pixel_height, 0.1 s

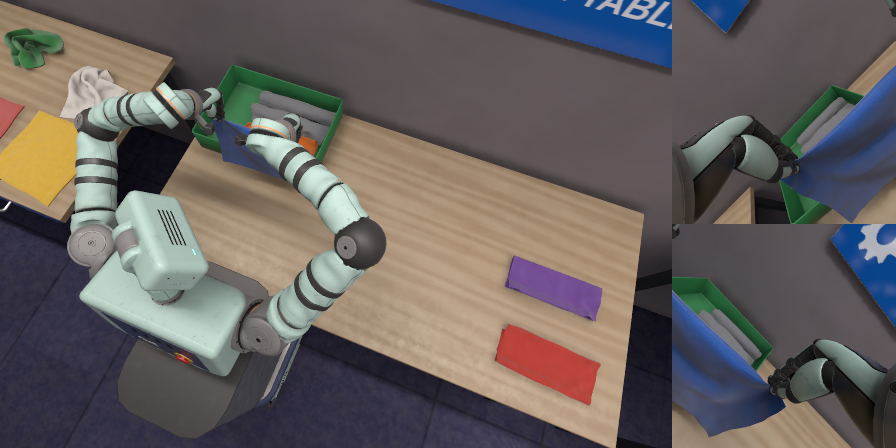R -109 810 523, 3 100 8, 35 -8 93, 0, tips 13 33 105, 21 38 104, 3 39 106. L -300 809 595, 3 100 9, -35 9 -93, 0, tips 13 -29 105, 17 -39 104, 5 -39 106. Base. Camera 1122, 0 94 34, 100 0 0

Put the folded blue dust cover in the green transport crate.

R292129311501501500500t501519492i495492496m501494497 L220105312501501500500t502481493i499510495m499506497 B500500500
